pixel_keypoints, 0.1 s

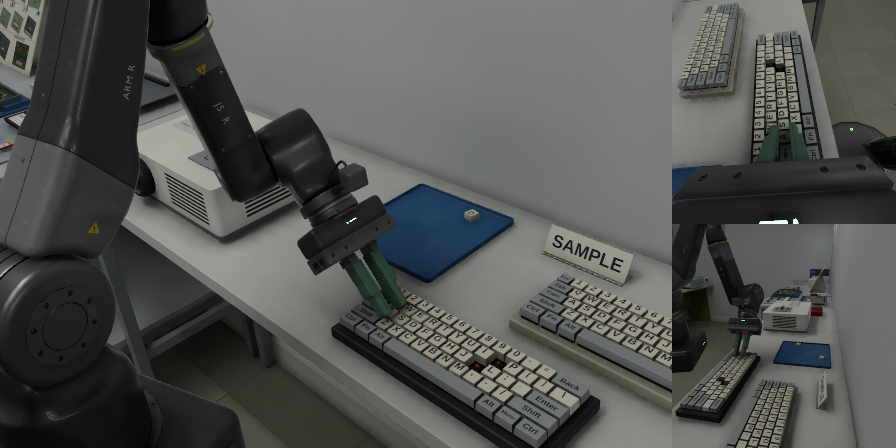R 64 94 841, 52 85 -6, -74 42 -53, 14. Camera 573, -10 -85 -52

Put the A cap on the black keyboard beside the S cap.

R500489500564601504537629496
